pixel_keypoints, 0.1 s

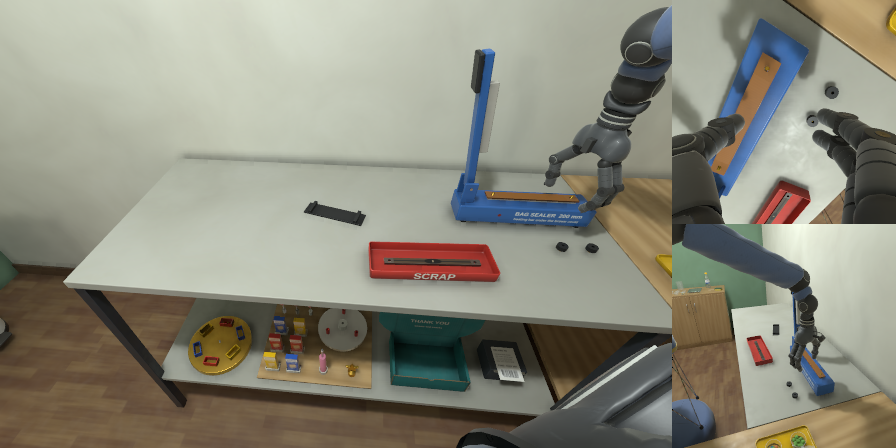R 596 -80 796, 0 76 65, 36 61 -71, 90, tips 0 -62 177, 15 51 178, -15 50 178. Camera 590, -1 -76 -65

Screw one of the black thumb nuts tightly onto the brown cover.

R766391488722443479758470500t500509500i500488500m500488500
